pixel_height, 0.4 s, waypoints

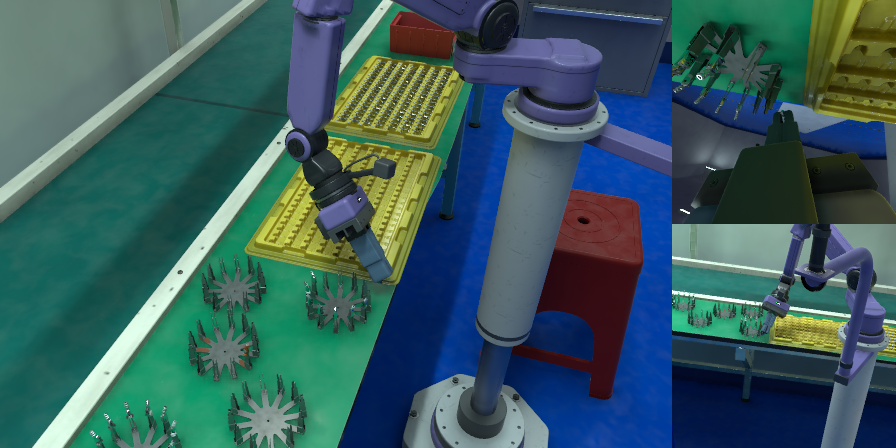R 64 629 676, 49 75 -44, 25 36 90, 4. Camera 673, 0 62 78, 100 0 0

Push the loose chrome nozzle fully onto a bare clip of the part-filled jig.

R374263052481477515497
